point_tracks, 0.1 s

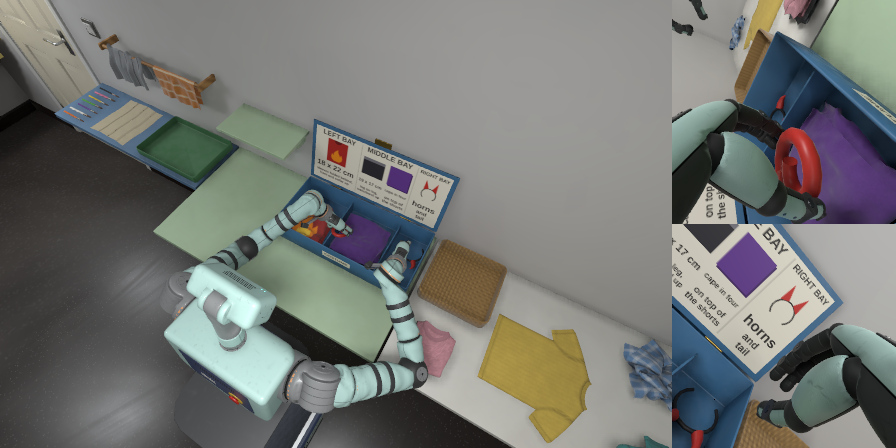R 230 98 1279, 21 20 96, 46 -88 8, 20, tips 12 23 105, 18 56 106, 3 55 105. L 13 26 1440, 12 31 94, -90 -37 24, 62, tips 13 -4 105, 17 -78 106, 4 -78 105. Base. Camera 1385, 1 -56 -83
0: (399.2, 246.5, 1.164)
1: (398.2, 256.3, 1.277)
2: (403.4, 246.1, 1.280)
3: (0.012, 0.023, 0.105)
4: (0.018, 0.056, 0.106)
5: (0.003, 0.055, 0.105)
10: (334.7, 219.7, 1.327)
11: (329.2, 225.6, 1.450)
12: (347.8, 233.5, 1.430)
13: (0.013, -0.004, 0.105)
14: (0.017, -0.078, 0.106)
15: (0.004, -0.078, 0.105)
base: (0.000, 0.000, 0.000)

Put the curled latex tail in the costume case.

0: (396.7, 249.3, 1.135)
1: (396.1, 258.8, 1.249)
2: (402.4, 246.3, 1.251)
3: (0.013, 0.017, 0.105)
4: (0.018, 0.062, 0.105)
5: (0.003, 0.062, 0.105)
10: (339.4, 221.3, 1.321)
11: (335.2, 228.5, 1.441)
12: (350.3, 235.2, 1.424)
13: (0.014, -0.015, 0.105)
14: (0.017, -0.069, 0.106)
15: (0.004, -0.075, 0.105)
